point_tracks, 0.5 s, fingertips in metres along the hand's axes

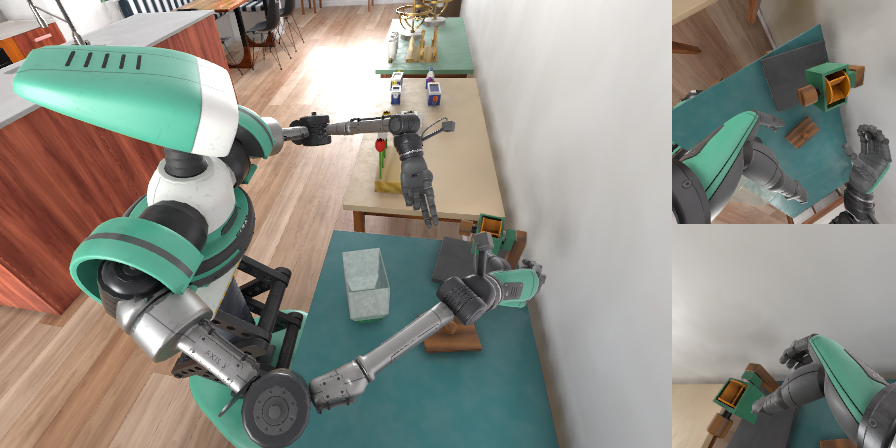R 366 81 709, 30 -25 92, 95 16 -26, 67, tips 32 -4 124, 21 77 125, 4 78 125, -12 78 122, -29 80 109. L 229 -35 812, 9 83 -55, -27 -51 -82, 96, tips 16 12 123, 24 -106 124, 6 -106 126, -10 -40 66, -21 -38 61. Base. Camera 1512, -8 -72 -69
0: (521.2, 285.6, 0.599)
1: (487.1, 257.5, 0.721)
2: (532.1, 265.4, 0.698)
3 thumb: (0.032, -0.004, 0.124)
4 index: (0.021, 0.077, 0.125)
5 middle: (0.004, 0.078, 0.125)
6 ring: (-0.012, 0.078, 0.122)
7 little: (-0.029, 0.080, 0.109)
10: (419.0, 171.3, 0.878)
11: (429.3, 194.7, 0.764)
12: (431.0, 221.0, 0.859)
13 thumb: (0.016, 0.012, 0.123)
14 index: (0.024, -0.106, 0.124)
15 middle: (0.006, -0.106, 0.126)
16 ring: (-0.010, -0.040, 0.066)
17 little: (-0.021, -0.038, 0.061)
base: (0.000, 0.000, 0.000)

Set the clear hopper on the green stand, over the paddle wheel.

0: (535.6, 316.4, 0.492)
1: (486.7, 279.8, 0.611)
2: (526.9, 281.9, 0.602)
3 thumb: (0.015, 0.015, 0.125)
5 middle: (0.004, 0.077, 0.126)
7 little: (-0.028, 0.080, 0.109)
10: (411.7, 172.0, 0.814)
11: (398.4, 215.0, 0.746)
12: (422.3, 225.3, 0.831)
13 thumb: (0.015, 0.012, 0.123)
15 middle: (0.007, -0.106, 0.125)
16 ring: (-0.010, -0.040, 0.067)
17 little: (-0.021, -0.039, 0.060)
